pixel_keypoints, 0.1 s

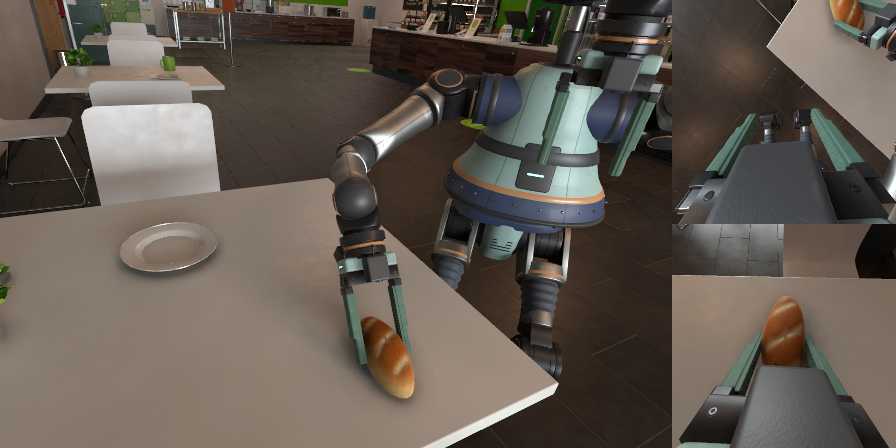R 68 183 569, 17 97 -15, -94 11 -32, 58. L 336 -88 541, -6 87 48, -94 -21 26, 80. Camera 449, 6 -87 -48

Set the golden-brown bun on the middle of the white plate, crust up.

R530564499568677498522693501 L775266500
